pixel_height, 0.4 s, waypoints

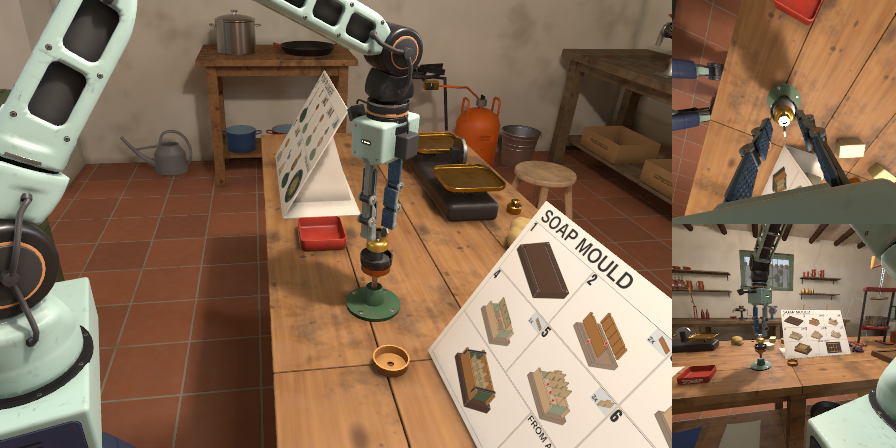R 83 402 760, 0 100 1, 67 -1 74, 44. Camera 577, 1 47 88, 100 -3 0

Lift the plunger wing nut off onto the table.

R378223170500489500458
